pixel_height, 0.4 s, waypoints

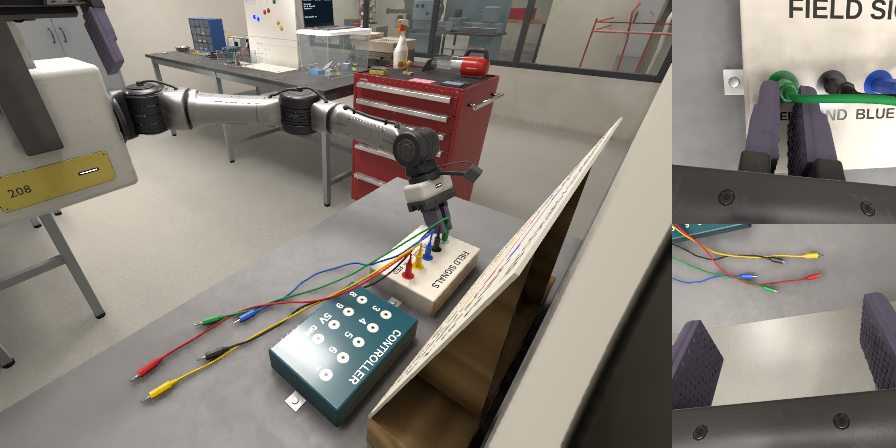R -271 51 356, 31 91 -28, -67 0 -75, 94. L 218 406 603, 32 86 -40, -78 0 -63, 10. Camera 481, 0 55 83, 100 0 0

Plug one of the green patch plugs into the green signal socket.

R050063429 L436230063501500501490
